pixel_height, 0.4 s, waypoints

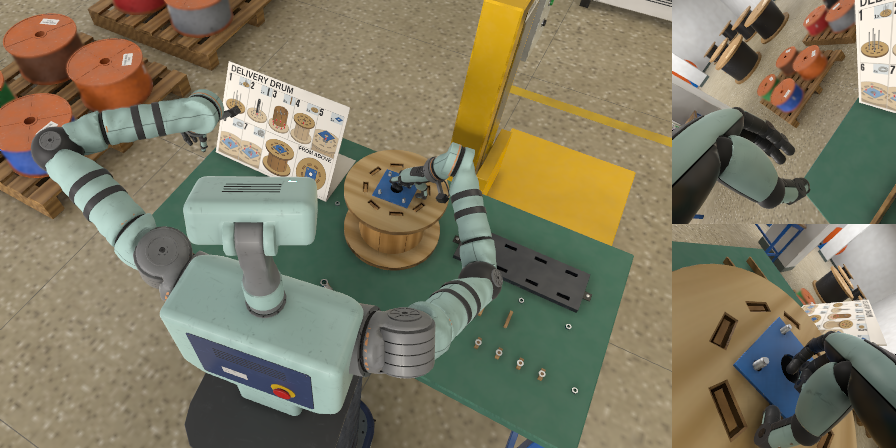R 174 1099 866, -2 100 7, -90 -4 43, 26, tips 13 13 90, 13 66 92, 5 37 60. L -351 941 902, 0 100 0, 72 0 -69, 27, tips 13 -20 104, 18 -59 105, 3 -59 105. Base. Camera 1289, -1 82 57, 100 1 0

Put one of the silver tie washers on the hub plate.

R407192196498500499499t501500500i500500500m500499502 L197143348500500500501t500500500m500501500 B500500500
